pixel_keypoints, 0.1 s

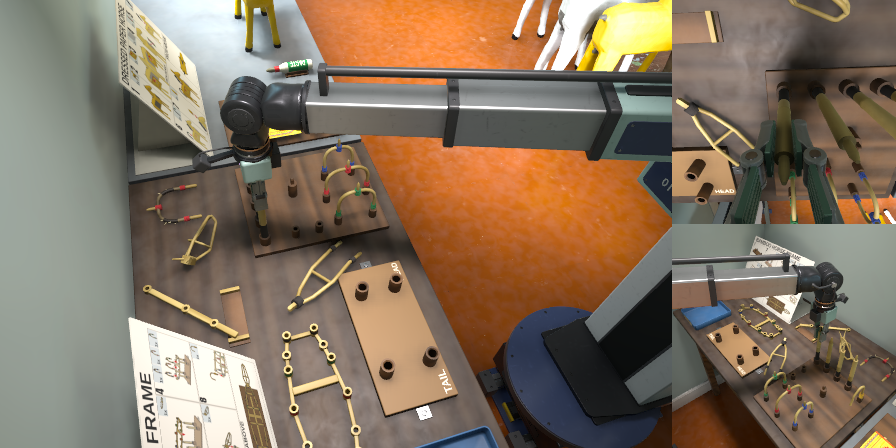R -151 -50 977, -3 62 78, -29 -76 59, 14. Base. Camera 884, 3 -62 -79

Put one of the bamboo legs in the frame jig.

R420391475427465481426454473
